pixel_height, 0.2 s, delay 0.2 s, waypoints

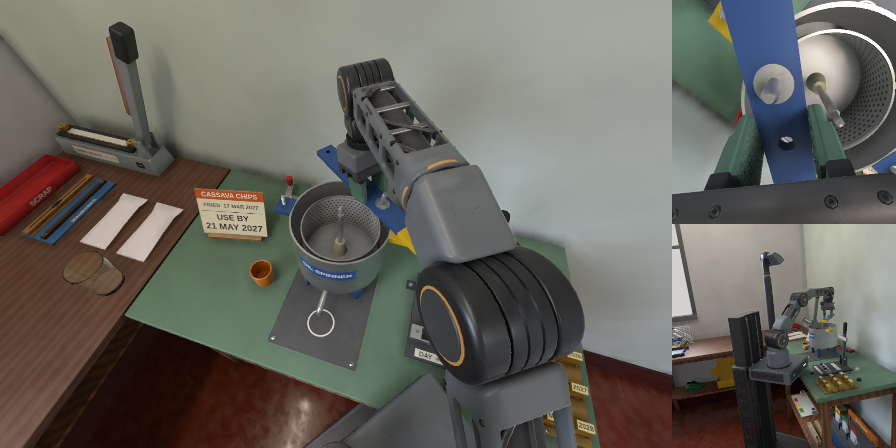R 65 411 373, 12 98 -17, -82 0 -58, 40. Base. Head 57 55. Camera 728, 0 82 57, 100 0 0

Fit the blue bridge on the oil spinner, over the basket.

R360191315501473500461 B500500500 E499500
